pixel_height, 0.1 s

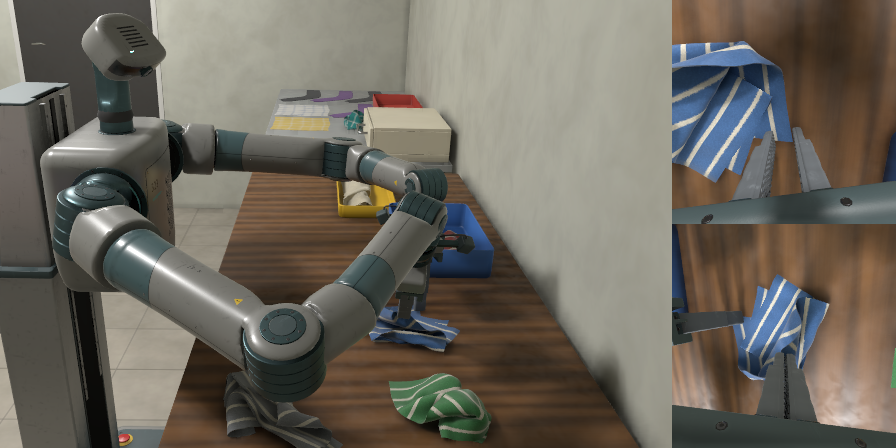R 145 602 1065, 0 90 43, -14 42 -90, 2. L 190 661 1208, 0 100 -2, -20 2 98, 25. Base. Camera 676, 1 37 93, 100 -2 0

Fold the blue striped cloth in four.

R404309074500500500498 L416301014500500500500 B500500500
